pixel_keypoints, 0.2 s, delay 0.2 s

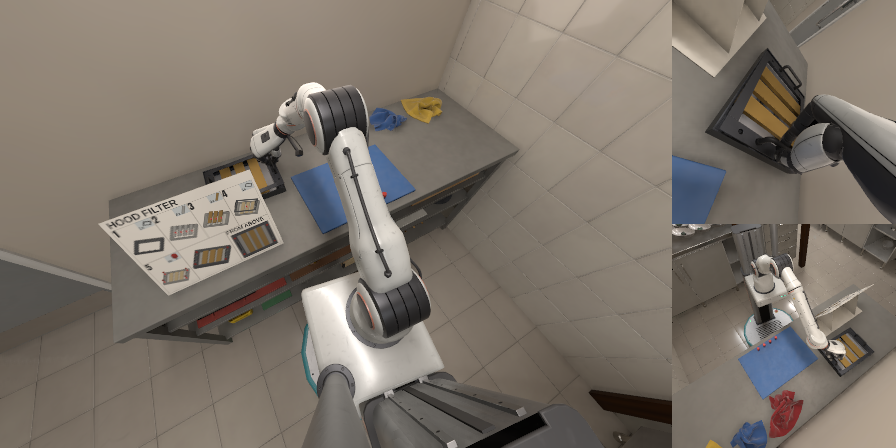R -284 -271 981, -9 17 98, -96 23 -13, 0, tips 21 58 177, 24 73 178, 9 64 89, -14 61 80, -31 59 72. Base. Camera 1640, 0 -50 -87

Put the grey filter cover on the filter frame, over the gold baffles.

R428390510t502512496i502486495m500499500r500500500l501500500
